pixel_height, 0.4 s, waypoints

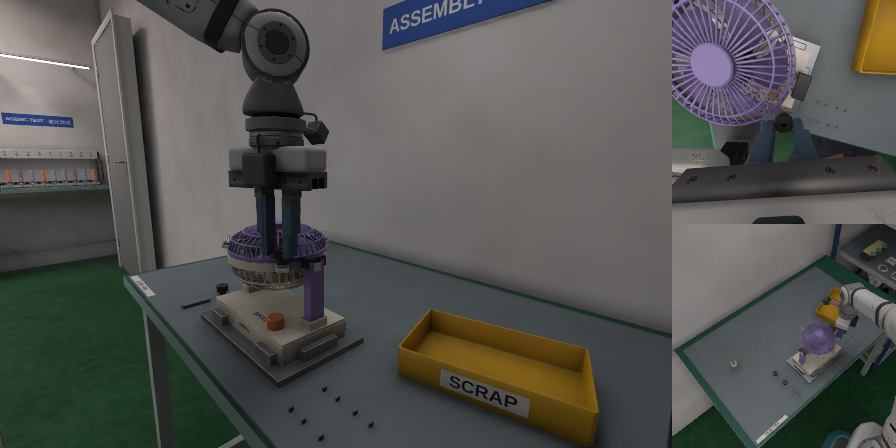R -70 108 400, 0 100 0, 91 0 -42, 22. Base. Camera 275, 0 19 98, 100 -1 0

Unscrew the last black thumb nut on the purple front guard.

R283245168501388501489
